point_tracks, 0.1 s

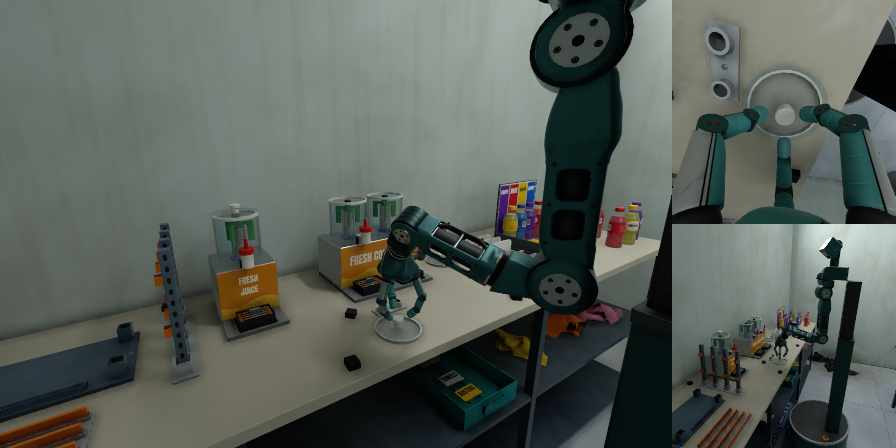R 151 211 763, 4 97 24, 17 23 -96, 44, tips 0 -30 153, 26 15 152, -26 15 152. Base. Camera 452, -4 -97 -24
0: (397.1, 263.0, 0.734)
1: (392.1, 302.6, 0.793)
2: (401.4, 315.6, 0.733)
3: (0.000, -0.030, 0.153)
4: (0.026, 0.015, 0.152)
5: (-0.026, 0.015, 0.152)
base: (0.000, 0.000, 0.000)

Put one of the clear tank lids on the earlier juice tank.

0: (397.2, 268.7, 0.738)
1: (392.3, 307.7, 0.798)
2: (401.6, 320.9, 0.737)
3: (0.000, -0.030, 0.152)
